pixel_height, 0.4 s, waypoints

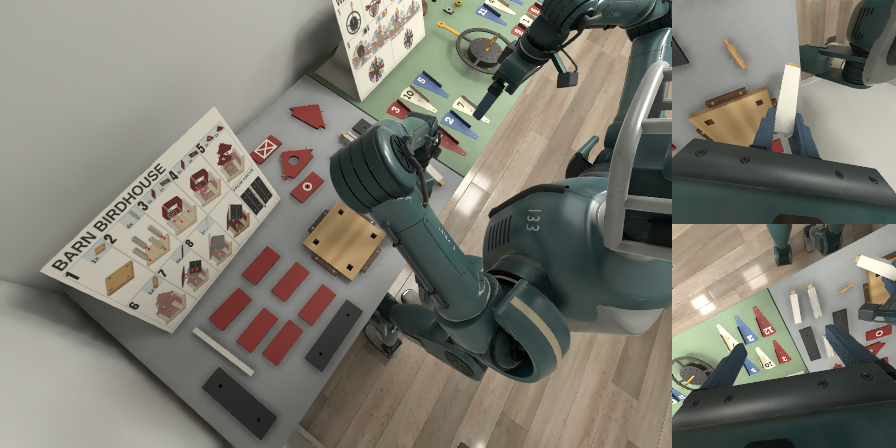R 405 516 515, 0 100 0, -75 0 -66, 110. L 227 688 318, 5 89 -45, 44 -42 -80, 23. Base. Camera 819, 9 92 37, 99 -10 0

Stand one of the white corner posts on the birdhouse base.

R495099303 L400220139501478536477 B500500500
